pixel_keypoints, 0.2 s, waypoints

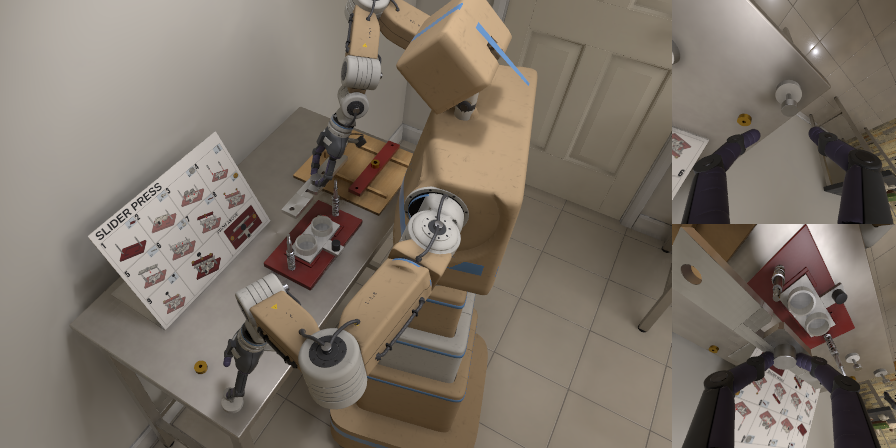R -50 -122 1438, -38 70 61, 31 71 -63, 21, tips 0 -18 145, 0 19 146. L -224 321 1176, -41 66 63, 21 74 -63, 56, tips 0 37 146, 0 -36 147. Base. Camera 1200, 0 -65 -76

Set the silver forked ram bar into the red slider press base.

R496387470477437468479448474t500525488i500464481 L411682500395750502392704498t500501500i500500500 B500499500
